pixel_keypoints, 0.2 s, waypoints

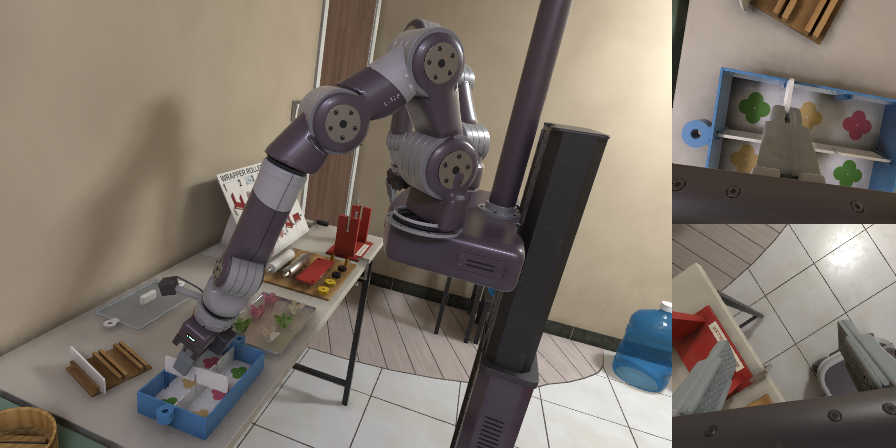R 226 -69 1366, 18 77 61, 73 31 -61, 94. L -265 245 746, -52 76 40, 31 -27 91, 2. Base. Camera 575, 13 -94 -32

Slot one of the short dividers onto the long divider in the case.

R566420500 L376643502352707499346714505
